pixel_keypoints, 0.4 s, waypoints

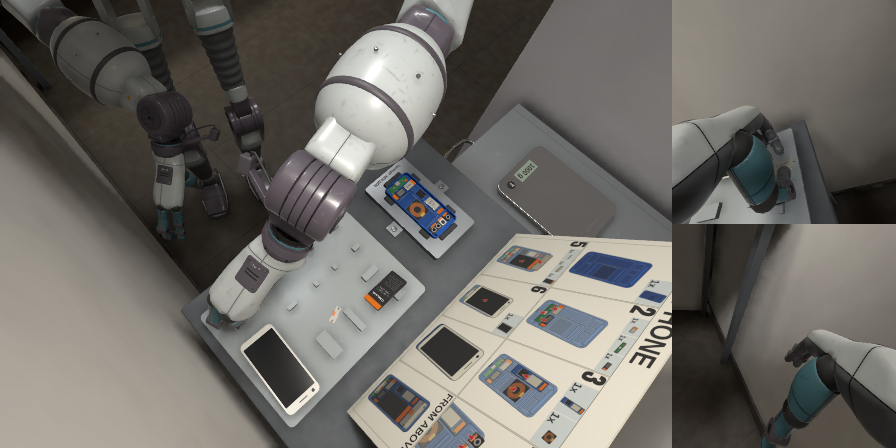R -370 -38 976, -4 38 92, -21 90 -38, 119, tips 21 -14 152, 30 130 154, 6 130 155. L -141 113 625, -12 33 94, 58 -74 33, 10, tips 24 -36 133, 26 -80 135, 9 -54 93. Base. Camera 1482, 5 -38 -93

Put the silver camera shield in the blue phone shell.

R336443500362440500343514501t500500500i500500500m500500500 L406586523420593520405618517t500500500i500500500m500500499 B500500500
